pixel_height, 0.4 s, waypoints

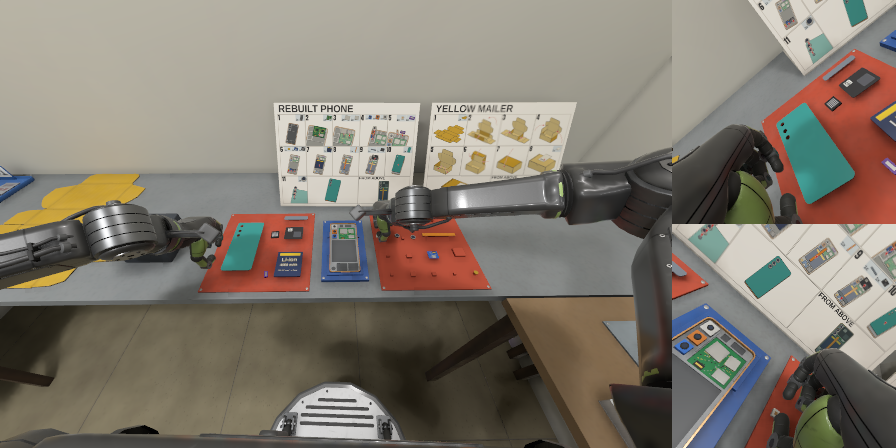R 119 472 415, 0 100 1, -10 -1 100, 7, tips 17 31 106, 18 63 108, 6 44 74, -10 40 66, -21 39 59. L -278 425 308, 0 100 0, 2 0 -100, 13, tips 17 -27 107, 17 -67 108, 6 -43 74, -10 -40 66, -21 -39 60. Base. Camera 488, 0 73 69, 100 0 0

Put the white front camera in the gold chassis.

R377236000500499500499t500500500m500500499r500500500l500501499 L215253062500500500501t500500500i501500500m500500500r500500500l500500500 B500500500
